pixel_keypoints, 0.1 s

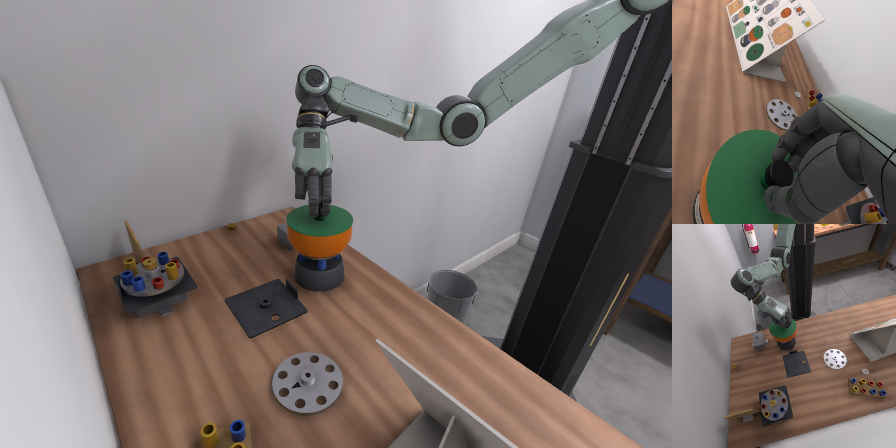R -37 -41 794, -3 88 48, 3 48 -87, 27, tips 19 33 148, 31 80 149, 8 79 150, -13 49 79. Base. Camera 1401, 3 -88 -48

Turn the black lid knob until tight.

R484392501485467491481475511t503524492i498487497m499489495r500500496 B500500500
